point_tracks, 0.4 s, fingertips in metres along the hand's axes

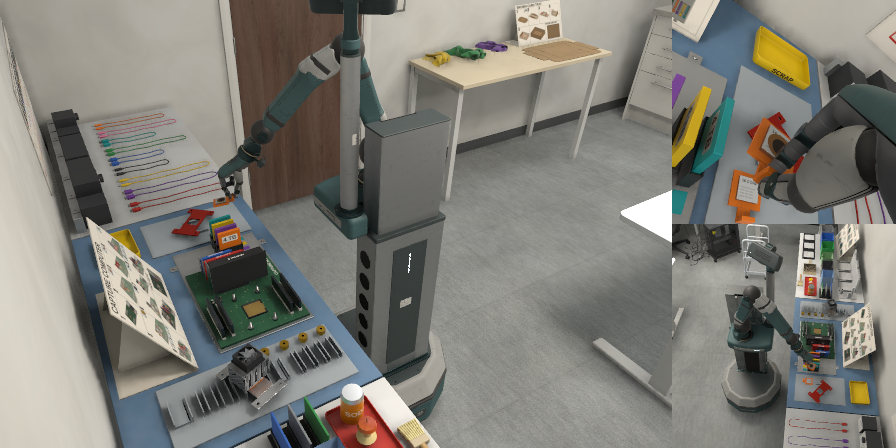R -335 -96 1732, 1 82 57, -99 7 -9, 0, tips 16 40 125, 17 55 126, 6 45 63. Base. Camera 1064, -1 -82 -57
0: (227.3, 160.7, 1.663)
1: (234.9, 193.3, 1.732)
2: (228.7, 193.7, 1.731)
3 thumb: (0.016, 0.040, 0.125)
4 index: (0.017, 0.055, 0.126)
5 middle: (0.006, 0.045, 0.063)
base: (0.000, 0.000, 0.000)

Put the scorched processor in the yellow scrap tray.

0: (227.3, 160.7, 1.663)
1: (234.9, 193.3, 1.733)
2: (228.6, 193.7, 1.731)
3 thumb: (0.019, 0.052, 0.121)
4 index: (0.019, 0.041, 0.120)
base: (0.114, 0.000, 0.001)
